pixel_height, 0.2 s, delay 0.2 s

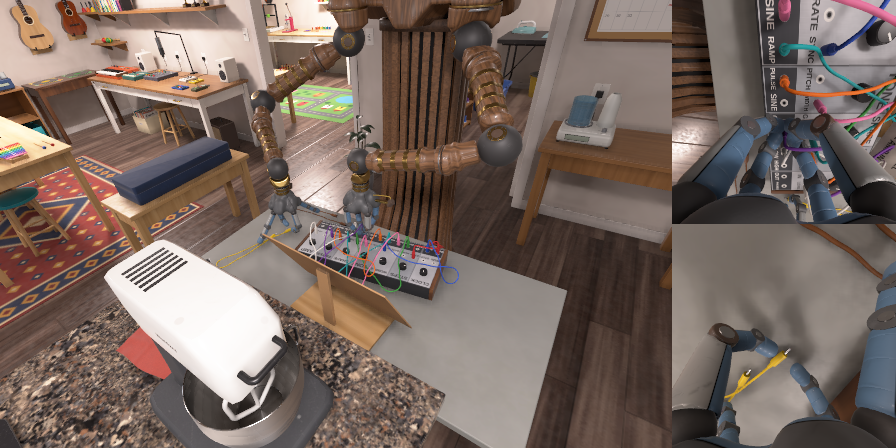R -270 867 1172, 0 100 1, 63 0 -77, 32, tips 0 -25 163, 146 0 158, 0 26 163, -143 0 161. L 31 795 1033, 0 100 0, 30 0 -95, 4, tips 0 11 177, 10 0 177, 0 -12 178, -14 0 178. Base. Camera 879, -5 59 80, 100 9 0

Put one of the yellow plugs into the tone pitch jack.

R290229003499501500484t500508500i500500500m500491500r496500496 L362230080500500500496t500466472i452499453m499549452r551500451 B500500500
